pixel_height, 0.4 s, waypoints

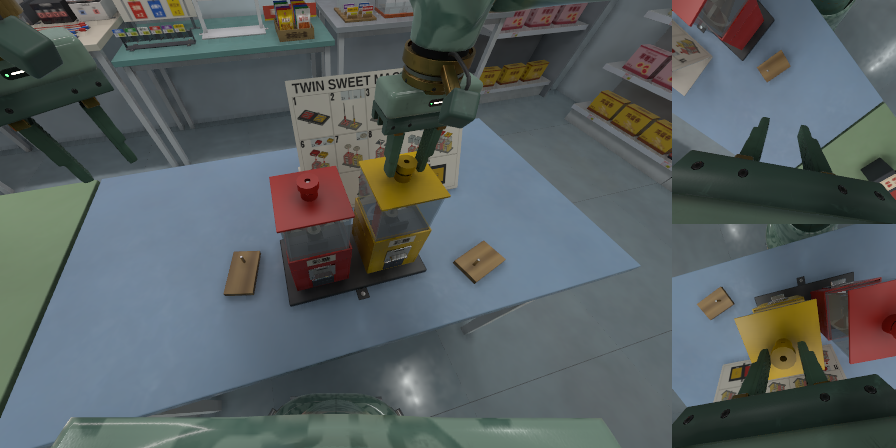R 104 245 289, 0 100 0, -97 0 -25, 38. L -288 199 242, 0 100 -1, -69 -1 -72, 41. Base. Head 0 54. Camera 497, 0 81 59, 100 0 0

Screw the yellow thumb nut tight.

R405164252500558500462 L103160298500501500500 B500500500
